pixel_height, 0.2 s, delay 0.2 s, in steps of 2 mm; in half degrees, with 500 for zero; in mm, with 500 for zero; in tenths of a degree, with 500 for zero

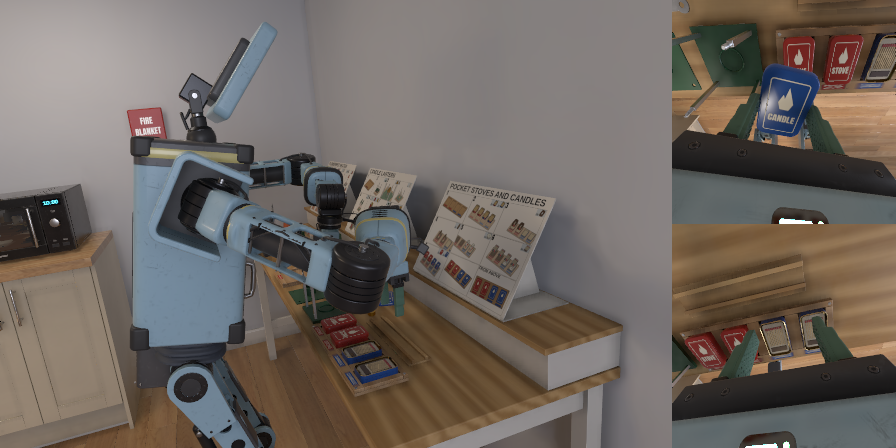R 88 443 977, 0 100 0, 33 0 -94, 68. L -63 406 1177, -12 99 -2, 6 -2 -100, 59. Base. Camera 1386, -2 23 97, 99 10 0

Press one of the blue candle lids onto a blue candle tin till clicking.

R391304472500500500500 L331297446501472502490 B500500500
